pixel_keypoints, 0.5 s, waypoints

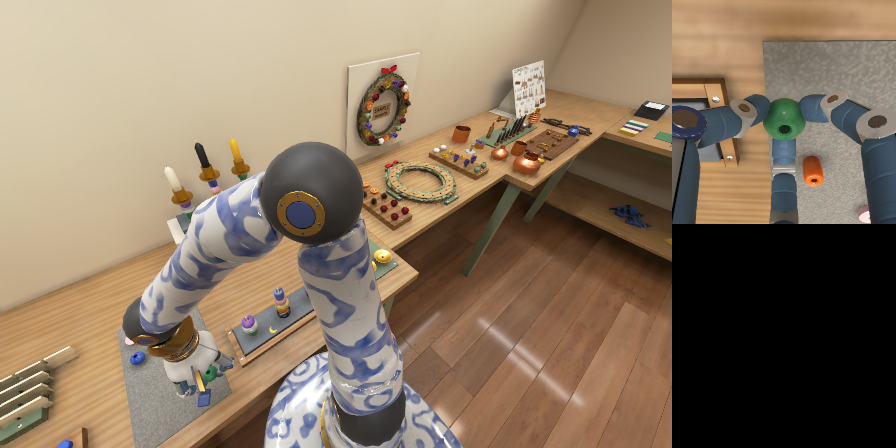R -271 319 558, -2 72 69, -99 7 -10, 22, tips 0 -19 146, 16 11 146, -16 9 146. Base. Camera 682, 0 -72 -69

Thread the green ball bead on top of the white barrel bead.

R391608522414649518398652520t500529482i466477470m535480471 B500500500
